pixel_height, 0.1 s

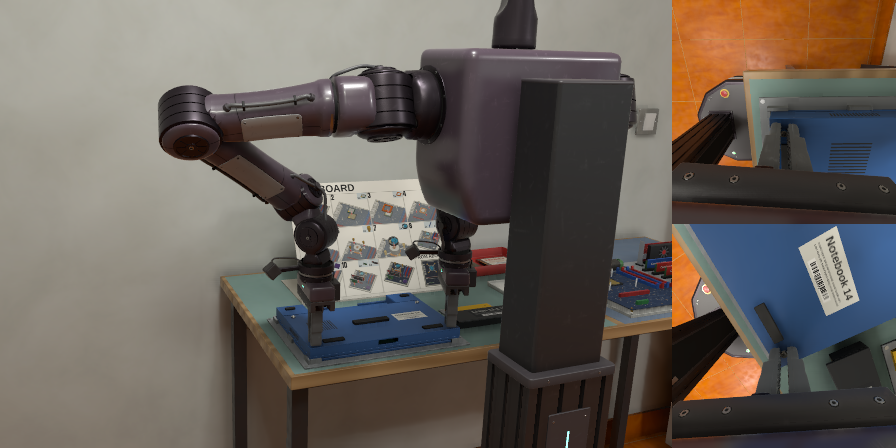R 252 525 1324, 0 100 0, 1 0 100, 8. L -28 525 1216, 0 100 0, -27 0 96, 7. Base. Camera 570, 1 24 97, 100 -2 0

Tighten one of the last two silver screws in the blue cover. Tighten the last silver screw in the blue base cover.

R449319045500540501515 L314336045500539500515 B500500500
